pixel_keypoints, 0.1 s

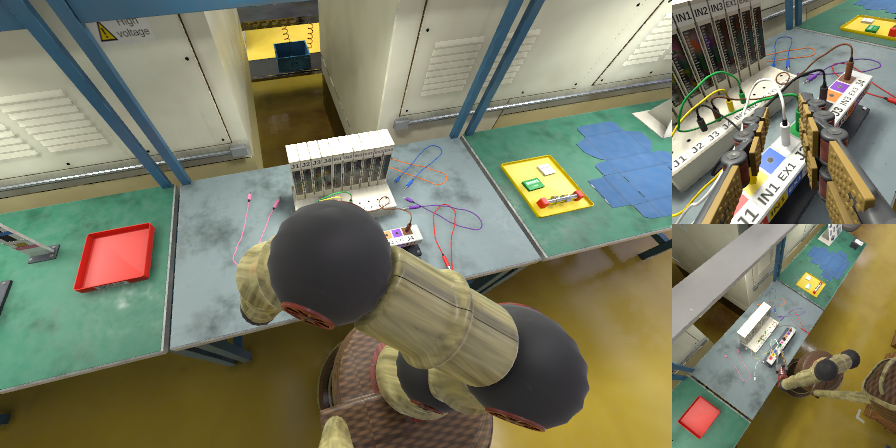R -7 53 792, 57 -45 68, 79 52 -32, 29. Base. Camera 922, 0 -52 -85

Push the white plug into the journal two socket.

R456548452478519479492538472 B500500500
